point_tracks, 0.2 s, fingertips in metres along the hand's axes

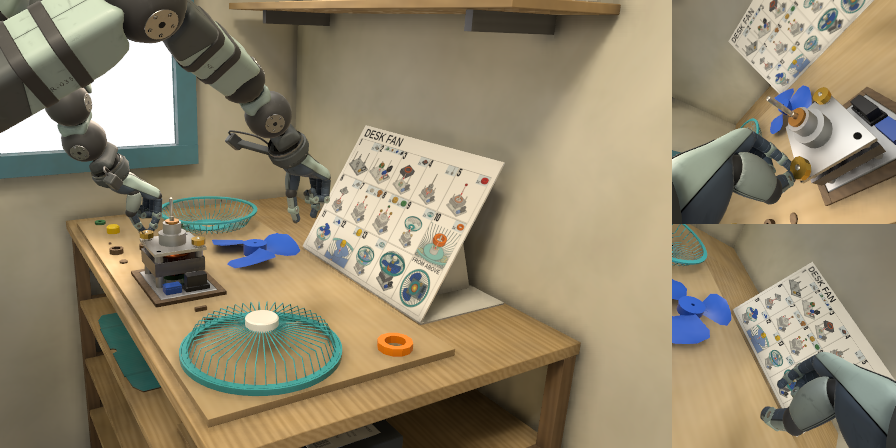R -52 -18 1078, -4 95 30, 67 -19 72, 17, tips 12 19 104, 13 60 106, 5 37 62, -9 34 55. L -350 12 1166, -5 95 31, -67 20 -71, 0, tips 9 -36 101, 14 -48 104, 6 -36 57, -8 -35 51. Base. Camera 469, 4 -95 -30
0: (306.0, 142.5, 1.042)
1: (296.4, 214.6, 1.064)
2: (311.7, 210.7, 1.091)
3 thumb: (0.012, 0.019, 0.104)
4 index: (0.013, 0.060, 0.106)
5 middle: (0.005, 0.037, 0.062)
6 ring: (-0.009, 0.034, 0.055)
10: (141.3, 165.7, 1.128)
11: (139.3, 230.6, 1.159)
12: (149.0, 228.4, 1.173)
13 thumb: (0.009, -0.036, 0.101)
14 index: (0.014, -0.048, 0.104)
15 middle: (0.006, -0.036, 0.057)
16 ring: (-0.008, -0.035, 0.051)
base: (0.000, 0.000, 0.000)

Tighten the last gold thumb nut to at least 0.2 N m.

0: (306.2, 142.7, 1.042)
1: (296.6, 214.9, 1.064)
2: (311.9, 211.0, 1.090)
3 thumb: (0.012, 0.019, 0.105)
4 index: (0.012, 0.060, 0.105)
6 ring: (-0.008, 0.033, 0.055)
10: (141.3, 166.0, 1.126)
11: (134.3, 232.3, 1.148)
12: (154.0, 227.8, 1.177)
13 thumb: (0.013, -0.014, 0.104)
14 index: (0.013, -0.061, 0.105)
15 middle: (0.006, -0.036, 0.060)
16 ring: (-0.008, -0.033, 0.055)
